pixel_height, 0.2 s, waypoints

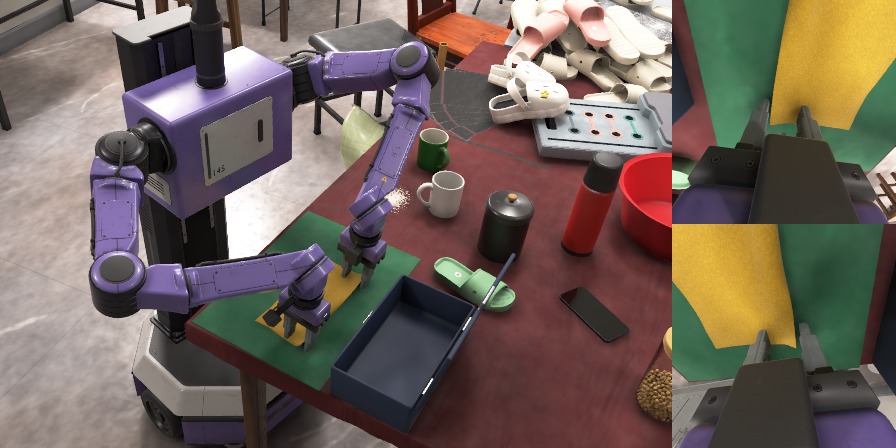R -25 1097 928, -8 100 5, 83 9 -55, 40. L 94 1097 1111, -8 100 5, -83 -10 55, 40. Base. Camera 1114, 3 65 76, 100 -4 0

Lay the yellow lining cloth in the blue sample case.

R296335016500500501490 L352275016501500501491
